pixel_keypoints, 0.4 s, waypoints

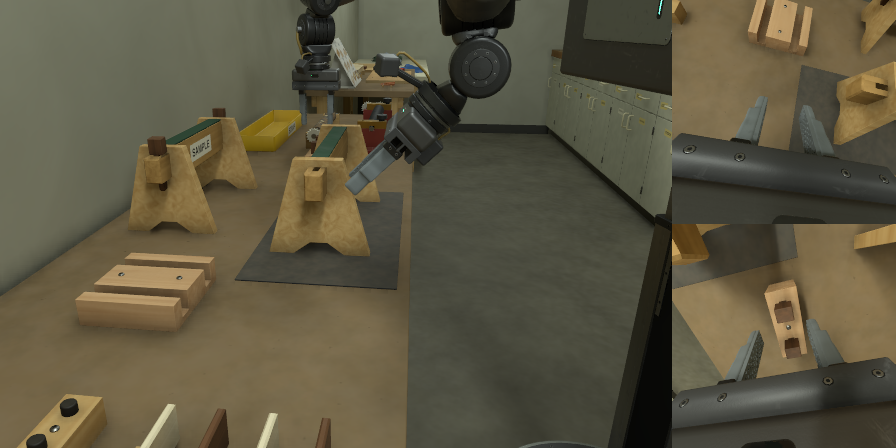R -46 -256 1354, 0 94 35, -99 -4 12, 53. L 30 -61 749, -70 63 34, 13 -35 93, 40. Camera 395, 0 -94 -35

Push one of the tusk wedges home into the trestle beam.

R480269503494345503466344503 L587339499523423500519441499
